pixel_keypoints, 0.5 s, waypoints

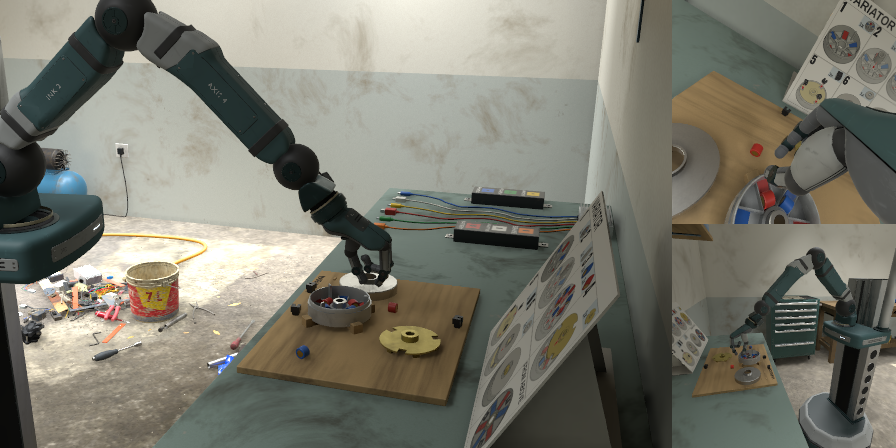R 61 95 1282, 8 87 48, 91 13 -39, 5, tips 16 32 123, 16 60 125, 6 43 73. Base. Camera 1382, 0 -95 -31

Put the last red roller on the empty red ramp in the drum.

R546502505539591504556596503t499499501i499503501m500500502 B500500500
